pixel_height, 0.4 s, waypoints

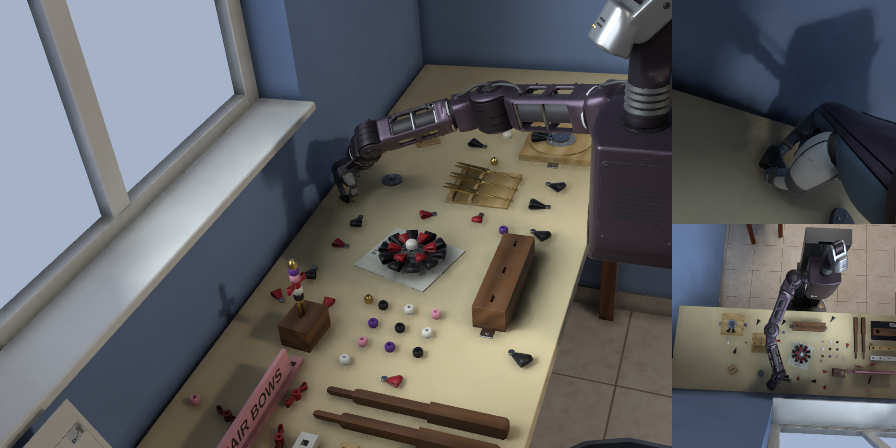R -107 1007 1618, -1 100 2, -60 -2 80, 8, tips 13 24 105, 13 52 106, 5 37 61, -8 34 54, -18 33 48. Base. Camera 1021, -7 55 83, 99 13 0

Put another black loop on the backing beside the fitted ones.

R351177054500501500492t500503500i500497500m500500499r500500500l500500500 B500500500
